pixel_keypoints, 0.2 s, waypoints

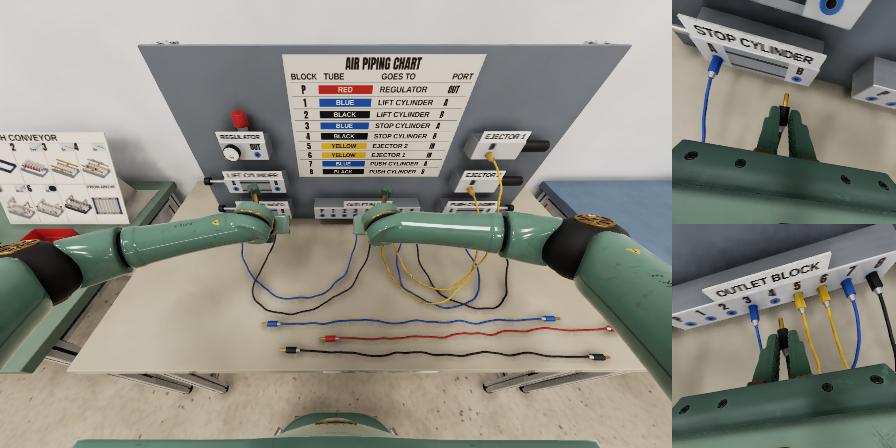R 102 5 658, 3 1 100, 100 2 -3, 12. L -179 4 658, -5 2 100, 100 -1 5, 13. Base. Head 0 47. Camera 1385, 0 -68 -73

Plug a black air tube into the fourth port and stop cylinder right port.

R539502556528502546535501547 L433500556447501546441501547 B500500500
